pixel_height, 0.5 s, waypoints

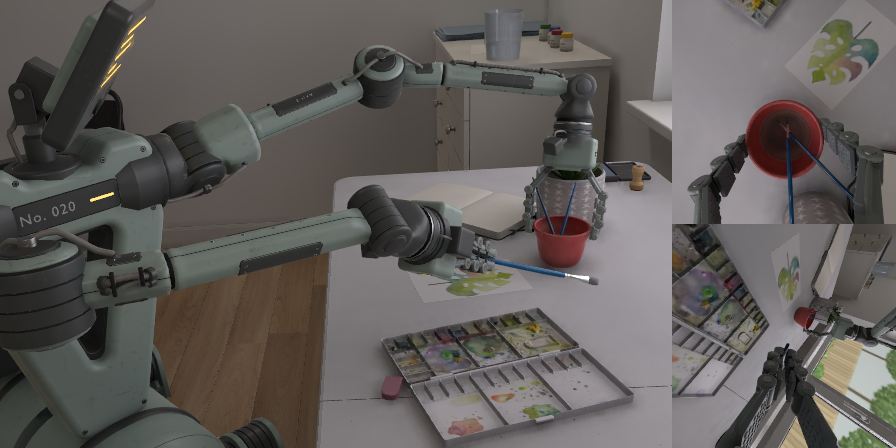R 166 417 863, 57 52 64, 23 -85 48, 4. L 360 514 1154, -14 95 -28, -90 0 44, 96. Camera 573, -3 38 92, 100 7 0

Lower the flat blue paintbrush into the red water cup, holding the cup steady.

R481220194555527529496 L559239059500500500496
